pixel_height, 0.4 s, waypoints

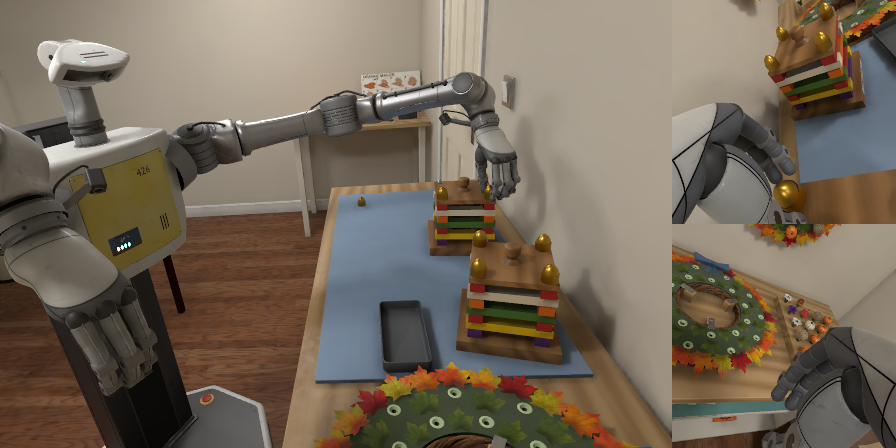R -248 298 351, 0 100 0, 79 0 -61, 30, tips 15 28 134, 25 73 135, 7 74 135, -11 74 132. L 335 387 966, -1 100 0, -25 -1 97, 36, tips 14 -24 134, 25 -76 136, 7 -77 135, -11 -78 132. Base. Camera 558, -3 42 91, 100 8 0

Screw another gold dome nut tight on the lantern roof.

R122357261500500500501t500500500i500500500 L489189171500417499499t500500500i500500500m500500500r500500500 B500500500
